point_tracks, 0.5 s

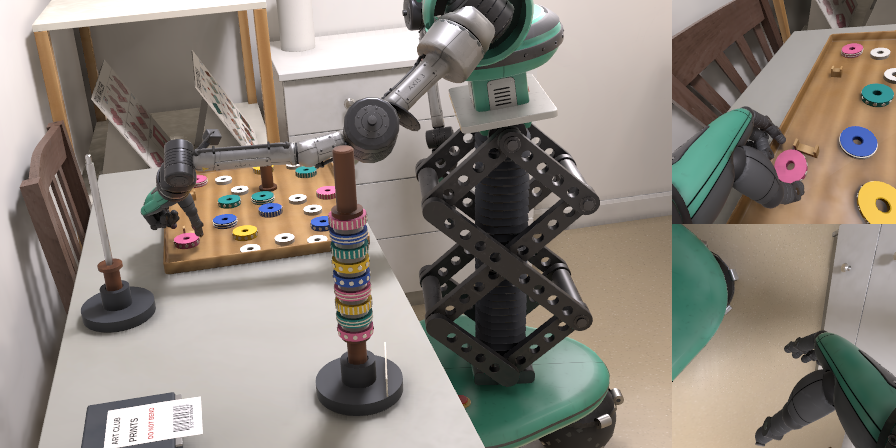R 351 -35 2304, 74 67 11, -54 48 69, 96, tips 15 -12 123, 21 106 124, 4 106 125, -13 107 122, -28 104 102. L -289 5 1639, 27 71 65, 81 20 -55, 36, tips 15 -12 124, 15 -81 125, 6 -44 75, -10 -40 66, -21 -39 60. Base. Camera 1460, -7 -91 -41
0: (433.3, 179.9, 2.291)
1: (479.8, 199.0, 2.264)
2: (452.1, 220.3, 2.345)
3: (0.015, -0.012, 0.123)
4: (0.021, 0.106, 0.124)
5: (0.004, 0.106, 0.125)
6: (-0.013, 0.107, 0.122)
7: (-0.028, 0.104, 0.102)
10: (158.5, 178.8, 1.562)
11: (194.1, 228.6, 1.624)
12: (173.4, 222.8, 1.655)
13: (0.015, -0.012, 0.124)
14: (0.015, -0.081, 0.125)
15: (0.006, -0.044, 0.075)
16: (-0.010, -0.040, 0.066)
17: (-0.021, -0.039, 0.060)
base: (0.000, 0.000, 0.000)

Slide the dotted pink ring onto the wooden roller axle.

10: (159.1, 185.5, 1.566)
11: (194.6, 235.2, 1.627)
12: (174.1, 229.4, 1.658)
